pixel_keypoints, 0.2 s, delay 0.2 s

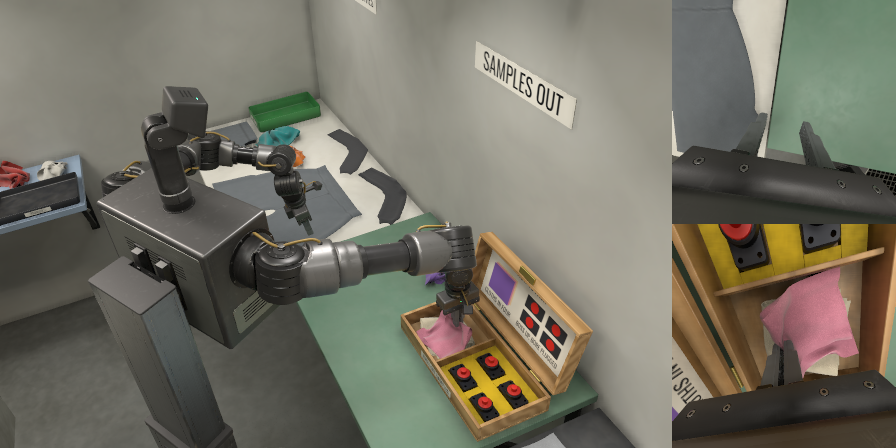R 348 277 1730, 13 78 62, -92 33 -22, 3. L -95 6 2014, 25 63 74, 32 67 -67, 46. Base. Camera 1376, -9 -78 -61

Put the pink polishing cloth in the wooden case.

R627601509626645507623647508 L460466500 B500500500
